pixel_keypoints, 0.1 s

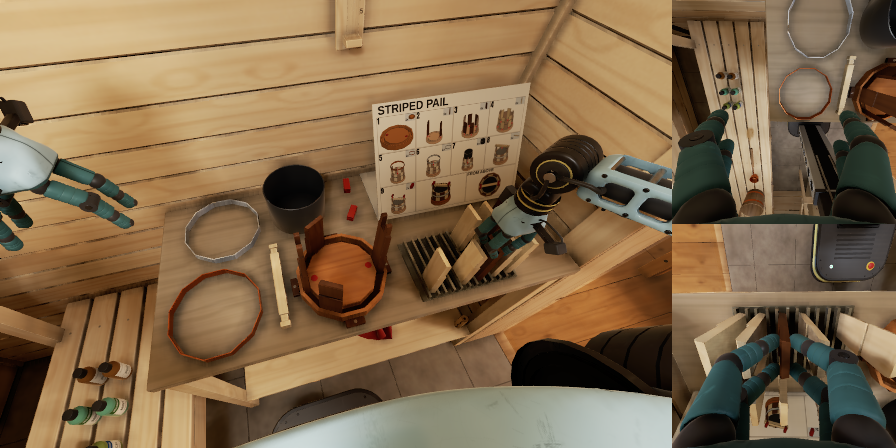R 330 43 588, 0 58 81, -97 21 -15, 7, tips 19 -11 132, 19 13 131, -19 12 132, -19 -12 132. L -355 -5 382, 0 58 81, 96 -21 15, 112, tips 19 66 131, 19 -66 131, -19 -66 131, -19 66 131. Base. Head -15 54. Camera 1460, 0 -58 -81

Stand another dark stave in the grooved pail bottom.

R696461462667518467658521469t500511494i500484492m500484492r500516492 L149387500 B500500500
